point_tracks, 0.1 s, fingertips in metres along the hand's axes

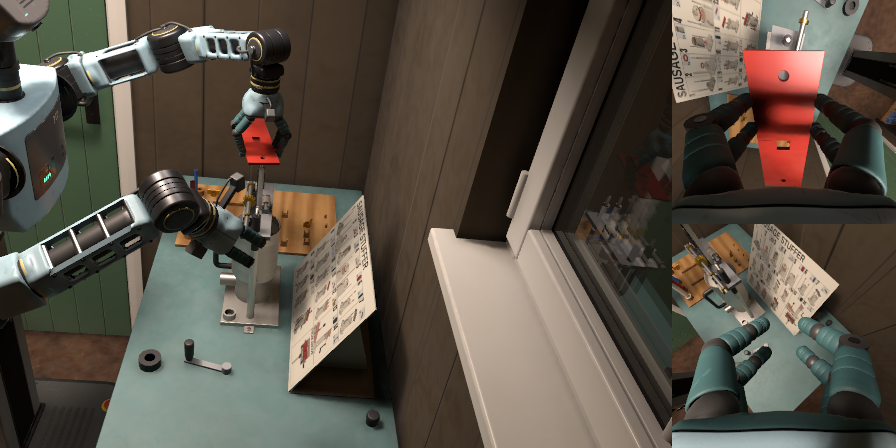R -156 36 1061, 34 30 89, 78 43 -45, 28, tips 19 -22 131, 19 22 131, -19 22 131, -19 -23 131. L -165 -166 1343, -15 82 56, -96 2 -28, 59, tips 19 37 130, 19 -38 131, -19 -38 131, -19 37 131. Base. Camera 1870, 13 -81 -57
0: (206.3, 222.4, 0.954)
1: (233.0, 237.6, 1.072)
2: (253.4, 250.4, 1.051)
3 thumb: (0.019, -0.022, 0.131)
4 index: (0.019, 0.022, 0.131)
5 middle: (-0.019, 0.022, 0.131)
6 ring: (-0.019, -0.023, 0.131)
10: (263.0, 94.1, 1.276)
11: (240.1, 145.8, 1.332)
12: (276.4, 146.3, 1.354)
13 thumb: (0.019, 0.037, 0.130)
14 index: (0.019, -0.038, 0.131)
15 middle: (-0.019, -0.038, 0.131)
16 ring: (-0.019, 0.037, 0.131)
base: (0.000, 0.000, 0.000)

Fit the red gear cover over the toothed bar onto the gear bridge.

0: (206.3, 222.2, 0.955)
1: (232.9, 237.4, 1.072)
2: (253.5, 250.2, 1.051)
5 middle: (-0.019, 0.023, 0.131)
10: (263.4, 110.8, 1.263)
11: (244.4, 160.5, 1.329)
12: (274.4, 163.2, 1.337)
13 thumb: (0.019, 0.002, 0.119)
14 index: (0.019, 0.015, 0.107)
15 middle: (-0.019, 0.015, 0.108)
16 ring: (-0.019, -0.014, 0.107)
